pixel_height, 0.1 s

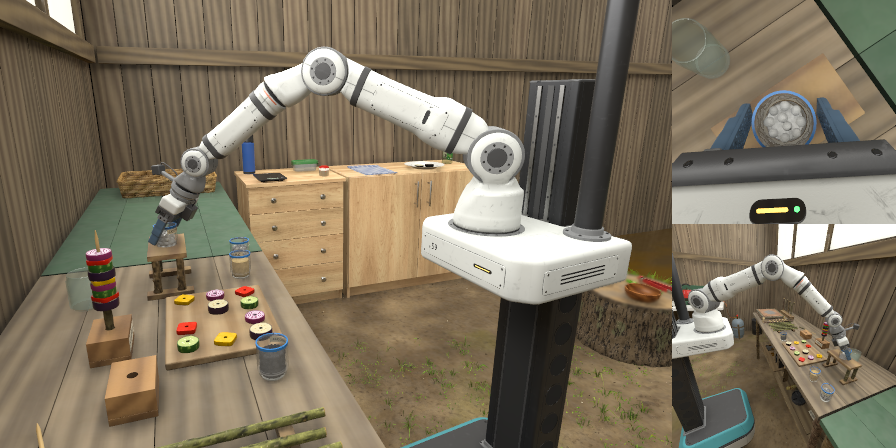R -445 345 1111, -52 85 8, 16 0 99, 72. Base. Camera 483, 0 27 96, 100 0 0

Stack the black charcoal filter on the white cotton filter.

R169232142500500500510 B500500500
